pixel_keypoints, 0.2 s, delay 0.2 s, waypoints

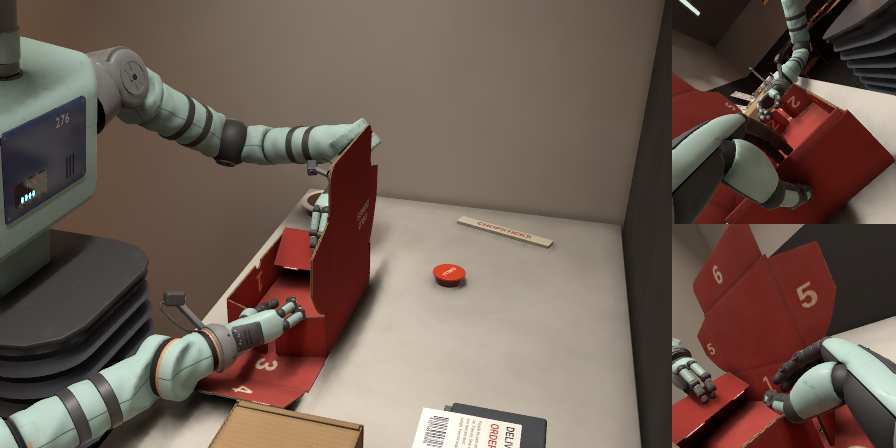R -82 120 1113, 24 -23 94, 95 -12 -27, 11, tips 16 31 103, 18 55 105, 5 55 105. L -22 39 1291, -10 98 14, 28 -11 95, 36, tips 13 -14 105, 18 -63 106, 3 -62 105. Base. Camera 1467, 0 -90 -44

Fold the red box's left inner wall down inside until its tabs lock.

R415670503431626503455623502t497494501i500500500m499500500 L492446503491544506482554511t500496499i500499499m500500500 B500500500
